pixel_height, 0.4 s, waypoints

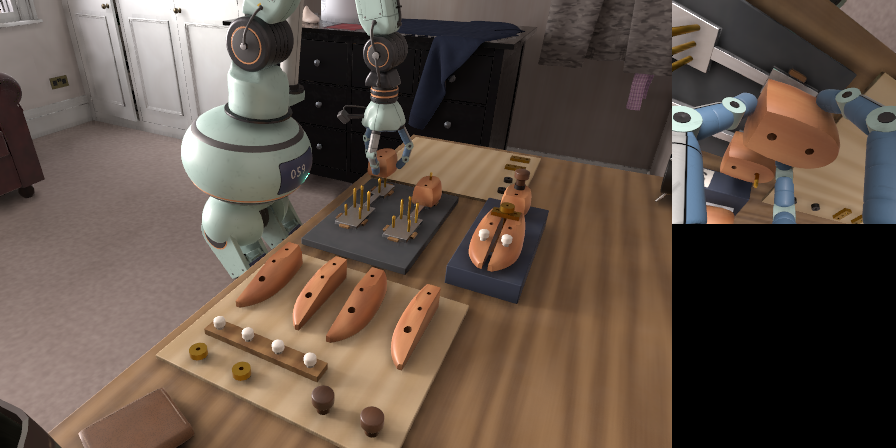R 107 442 1062, 2 100 2, 48 -3 87, 58, tips 0 -34 146, 34 20 147, -33 20 146. Base. Camera 538, 0 49 87, 100 0 0

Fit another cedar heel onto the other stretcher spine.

R381173069500500500485t500505499i483495496m516495496
